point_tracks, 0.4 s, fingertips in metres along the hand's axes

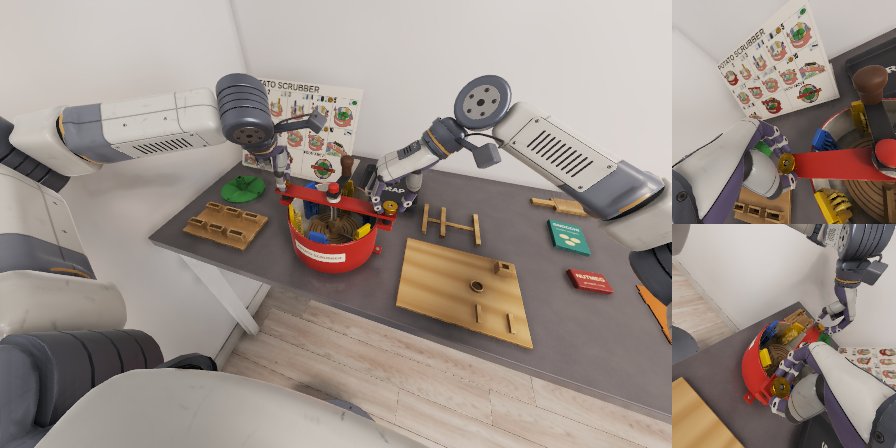R 113 -39 473, -1 68 73, -100 -5 4, 28, tips 16 24 124, 24 66 125, 5 66 125, -10 42 56, -22 42 51. L -125 -102 532, 0 68 73, 12 73 -68, 28, tips 14 -25 124, 23 -67 125, 6 -67 124, -10 -43 56, -22 -42 51. Base. Camera 478, 0 -69 -73
0: (401.2, 153.0, 0.386)
1: (400.0, 205.3, 0.472)
2: (377.4, 204.3, 0.474)
3 thumb: (0.016, 0.024, 0.124)
4 index: (0.024, 0.066, 0.125)
5 middle: (0.005, 0.066, 0.125)
6 ring: (-0.010, 0.042, 0.056)
7 little: (-0.022, 0.042, 0.051)
10: (271.7, 130.0, 0.444)
11: (281.8, 186.0, 0.516)
12: (282.6, 174.0, 0.548)
13 thumb: (0.014, -0.025, 0.124)
14 index: (0.023, -0.067, 0.125)
15 middle: (0.006, -0.067, 0.124)
16 ring: (-0.010, -0.043, 0.056)
17 little: (-0.022, -0.042, 0.051)
base: (0.000, 0.000, 0.000)

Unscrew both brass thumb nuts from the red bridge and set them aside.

0: (391.5, 150.7, 0.393)
1: (395.3, 202.8, 0.479)
2: (367.0, 201.6, 0.482)
3 thumb: (0.016, 0.019, 0.123)
4 index: (0.024, 0.074, 0.125)
5 middle: (0.006, 0.074, 0.125)
6 ring: (-0.010, 0.041, 0.063)
7 little: (-0.022, 0.041, 0.055)
10: (276.6, 127.0, 0.457)
11: (285.4, 183.8, 0.523)
12: (286.2, 169.4, 0.564)
13 thumb: (0.015, -0.018, 0.124)
14 index: (0.023, -0.073, 0.126)
15 middle: (0.006, -0.074, 0.124)
16 ring: (-0.010, -0.041, 0.062)
17 little: (-0.022, -0.041, 0.055)
